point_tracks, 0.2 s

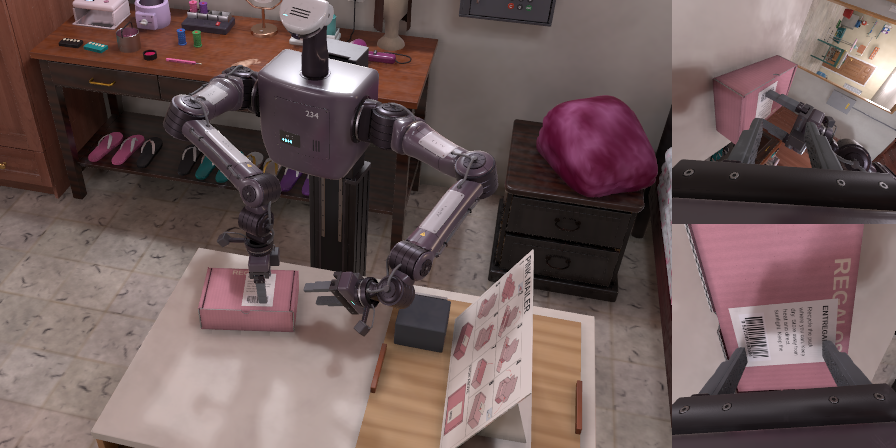R -178 152 1966, 4 77 63, 3 -63 77, 86. L -47 162 1818, -85 7 52, -46 -58 -67, 48. Base. Camera 1450, 1 -78 -63
0: (259.0, 247.9, 1.890)
1: (261.5, 299.2, 1.925)
2: (265.8, 269.7, 2.007)
10: (359.8, 292.1, 1.756)
11: (307.5, 285.6, 1.796)
12: (321.6, 300.8, 1.841)
base: (0.000, 0.000, 0.000)

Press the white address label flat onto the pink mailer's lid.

0: (251.5, 247.0, 1.891)
1: (254.4, 298.5, 1.925)
2: (259.0, 269.3, 2.007)
10: (359.2, 291.7, 1.756)
11: (307.0, 285.2, 1.796)
12: (321.1, 300.4, 1.841)
